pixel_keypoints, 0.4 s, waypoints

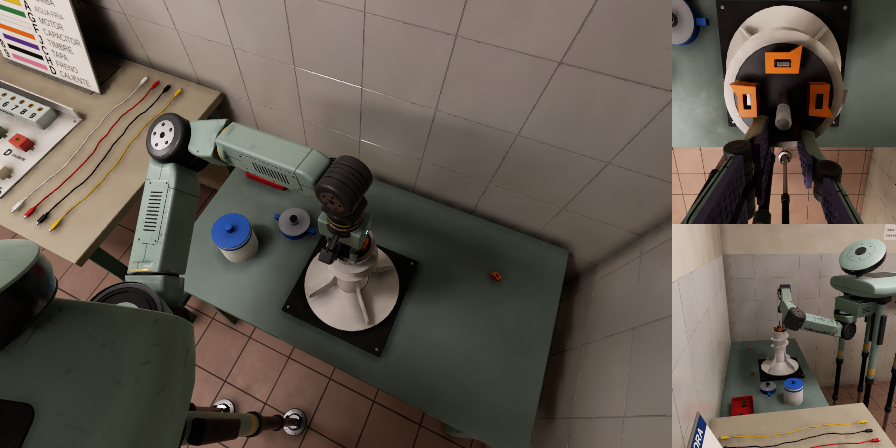R 20 57 780, 3 47 88, 90 37 -23, 23. Base. Camera 1029, -3 -47 -88

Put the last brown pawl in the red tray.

R506485469499523472515533475 B500500500
